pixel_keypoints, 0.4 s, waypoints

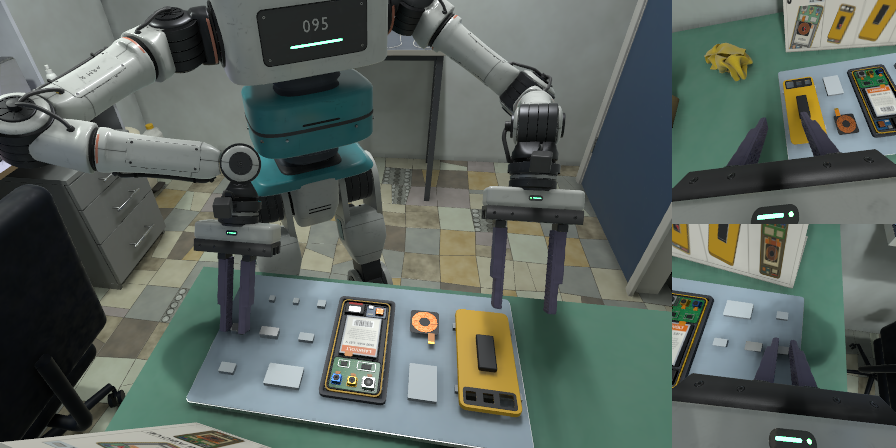R -164 162 694, -5 99 9, -98 -7 18, 20. L 274 115 623, -7 100 2, -98 -7 18, 62. Base. Camera 585, -6 -78 -62

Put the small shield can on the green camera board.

R401538500409649501389646499 L691493500 B500500500
